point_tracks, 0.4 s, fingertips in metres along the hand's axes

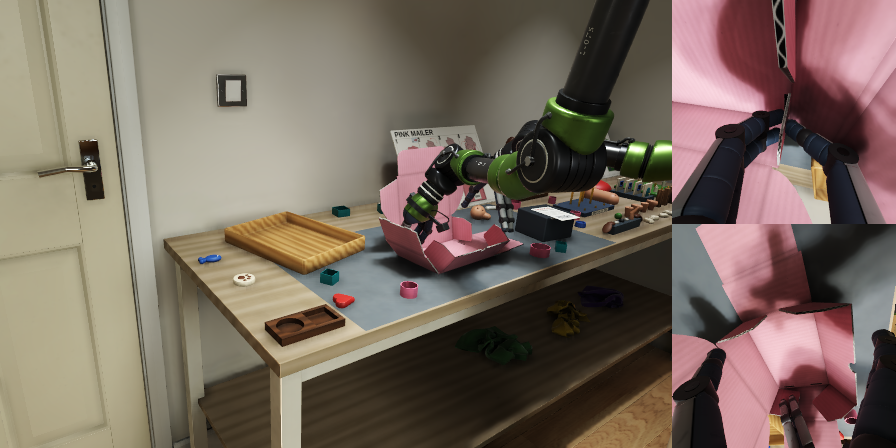R 386 -25 1259, -20 90 40, 38 44 -81, 126, tips 0 -75 145, 12 94 136, -12 99 132. L 188 46 1211, -12 72 68, -84 29 -45, 0, tips 0 8 145, 12 -6 147, -12 -8 146. Base. Camera 1277, 3 -95 -32
0: (496.4, 170.6, 1.211)
1: (464.7, 202.1, 1.318)
2: (499.6, 225.8, 1.199)
3 thumb: (0.000, -0.075, 0.145)
4 index: (0.012, 0.094, 0.136)
5 middle: (-0.012, 0.099, 0.132)
10: (420.6, 206.0, 1.130)
11: (406.0, 242.5, 1.207)
12: (412.1, 240.1, 1.216)
13 thumb: (0.000, 0.008, 0.145)
14 index: (0.012, -0.006, 0.147)
15 middle: (-0.012, -0.008, 0.146)
base: (0.000, 0.000, 0.000)

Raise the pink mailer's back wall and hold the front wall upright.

0: (496.5, 173.5, 1.213)
1: (464.6, 204.8, 1.319)
2: (499.8, 228.7, 1.201)
4 index: (0.012, 0.095, 0.135)
5 middle: (-0.012, 0.103, 0.128)
10: (420.6, 207.1, 1.130)
11: (406.1, 243.6, 1.207)
12: (412.2, 241.2, 1.216)
13 thumb: (0.000, -0.004, 0.140)
14 index: (0.012, 0.009, 0.140)
15 middle: (-0.012, 0.002, 0.141)
